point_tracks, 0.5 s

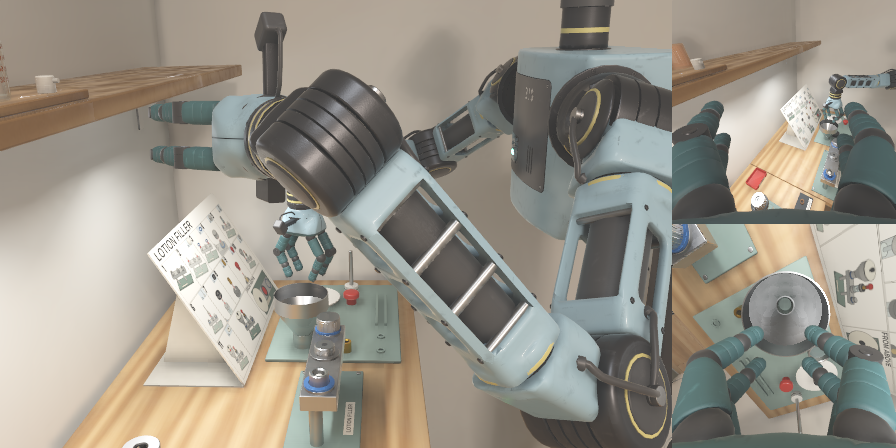R -61 92 1213, 3 95 30, -88 -12 47, 38, tips 18 -27 131, 19 28 131, -19 27 131, -19 -27 131. L -96 -84 564, -42 -16 89, 91 -6 41, 112, tips 19 66 131, 19 -66 131, -19 -66 131, -19 66 131. Base. Camera 619, -3 -95 -30
0: (301.8, 211.4, 1.177)
1: (316.9, 271.0, 1.199)
2: (292.2, 266.5, 1.227)
3: (0.018, -0.027, 0.131)
4: (0.019, 0.028, 0.131)
5: (-0.019, 0.027, 0.131)
6: (-0.019, -0.027, 0.131)
10: (274.5, 137.4, 0.457)
11: (298.3, 132.8, 0.591)
12: (160.0, 132.9, 0.537)
13: (0.019, 0.066, 0.131)
14: (0.019, -0.066, 0.131)
15: (-0.019, -0.066, 0.131)
16: (-0.019, 0.066, 0.131)
base: (0.000, 0.000, 0.000)

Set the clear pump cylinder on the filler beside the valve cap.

0: (292.4, 217.6, 1.273)
1: (308.0, 268.8, 1.317)
2: (281.7, 272.1, 1.302)
5: (-0.019, 0.028, 0.131)
10: (274.1, 137.3, 0.457)
11: (297.9, 132.9, 0.591)
12: (159.7, 132.8, 0.537)
